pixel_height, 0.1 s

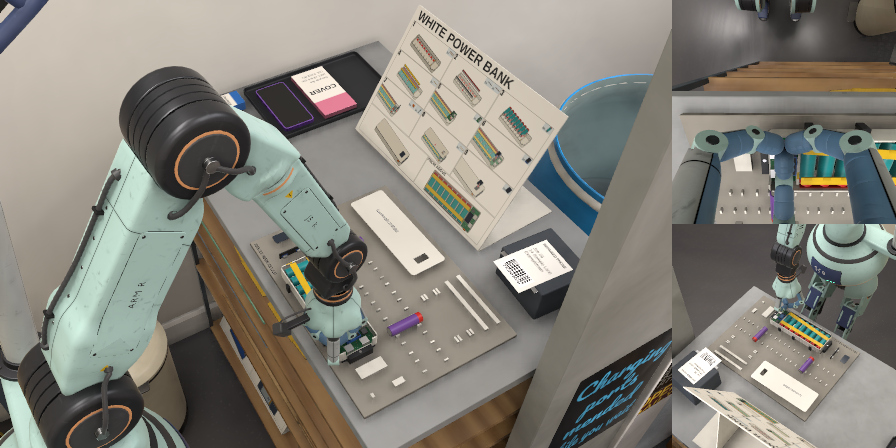R -5 1020 645, 0 100 0, -1 0 100, 3, tips 0 -9 133, 8 5 133, -8 5 133. Base. Camera 1062, 0 74 67, 100 0 0

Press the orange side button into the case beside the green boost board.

R332345040500500500498t500504497i494495494m505497496 B500500500
